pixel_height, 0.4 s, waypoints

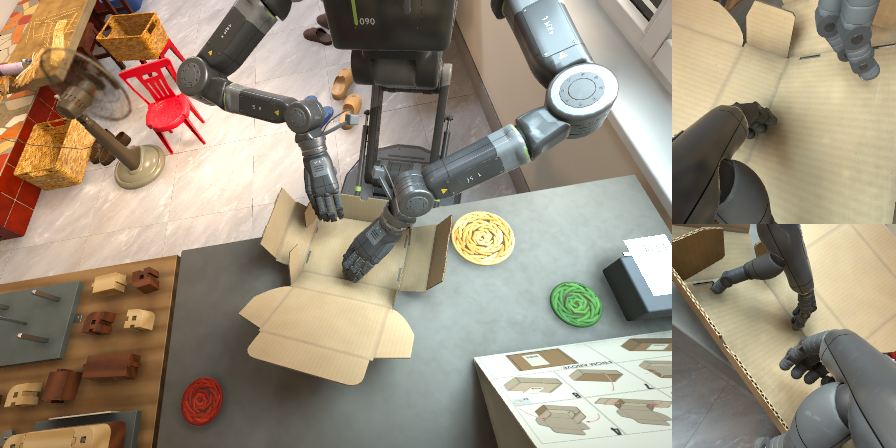R -133 747 464, 2 100 -9, 17 -9 -98, 70, tips 15 4 125, 21 90 125, 4 89 126, -12 90 121, -27 90 109. L -51 789 333, 0 100 0, 87 0 49, 96, tips 16 24 115, 21 -118 117, 4 -118 118, -13 -119 114, -28 -115 94. Base. Camera 802, -15 87 47, 98 17 0

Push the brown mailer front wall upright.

R333206054508500502501t500500500i500500500m500500500r500500500l500502500 L372255002500500500499t500500500i500501500m500499499l500500500 B500500500
